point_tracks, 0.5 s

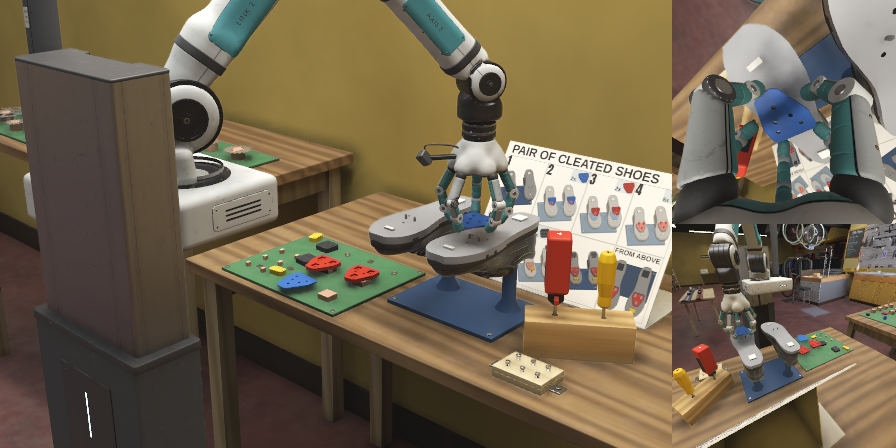R 252 -12 1700, 1 94 35, 71 -25 66, 79, tips 0 -48 147, 41 -14 145, 29 39 146, -27 37 147, -41 -13 146. Base. Camera 809, -2 -94 -35
0: (477.0, 152.6, 1.658)
1: (457.3, 223.5, 1.667)
2: (490.7, 209.9, 1.732)
3: (0.000, -0.048, 0.147)
4: (0.041, -0.014, 0.145)
5: (0.029, 0.039, 0.146)
6: (-0.027, 0.037, 0.147)
7: (-0.041, -0.013, 0.146)
base: (0.000, 0.000, 0.000)

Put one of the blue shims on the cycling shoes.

0: (476.0, 159.3, 1.661)
1: (460.3, 229.4, 1.674)
2: (486.5, 216.8, 1.732)
3: (0.000, -0.043, 0.146)
4: (0.041, -0.013, 0.145)
5: (0.027, 0.034, 0.145)
6: (-0.027, 0.034, 0.146)
